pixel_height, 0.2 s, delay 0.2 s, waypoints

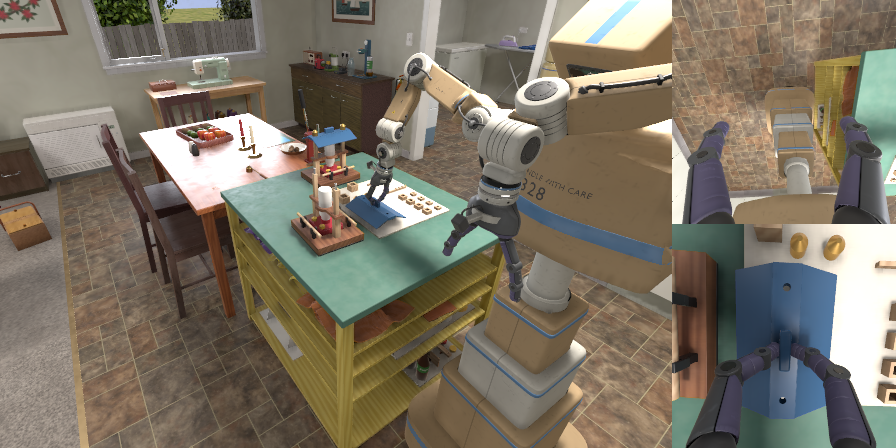R 143 685 1250, -14 97 22, 84 0 54, 7, tips 0 -11 146, 0 13 146. L 251 423 512, 0 100 0, -53 0 85, 126, tips 0 75 146, 0 -74 147. Base. Camera 768, -1 53 85, 100 2 0

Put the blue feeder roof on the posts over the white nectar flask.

R368179177501499499493t500516492i500475487 L478269345500500500500 B500500500
